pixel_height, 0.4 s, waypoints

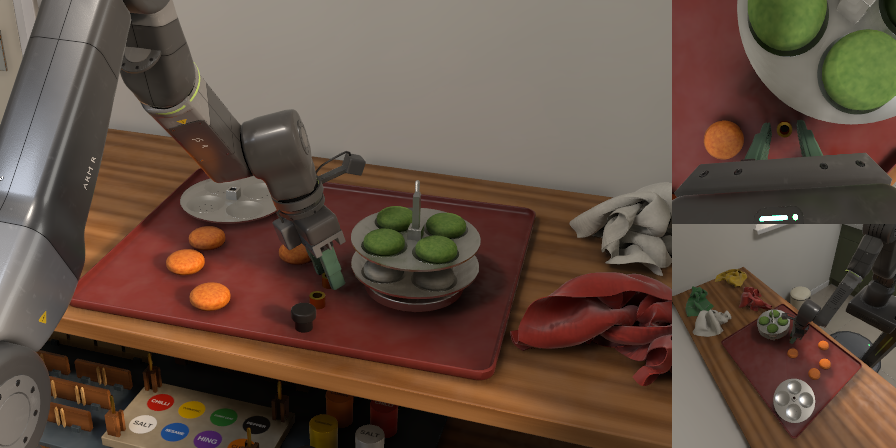R -16 676 1124, 28 95 14, 46 0 -89, 36. Base. Camera 702, 0 47 88, 100 1 0

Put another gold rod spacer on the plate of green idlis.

R328272025500500500464 B500500500
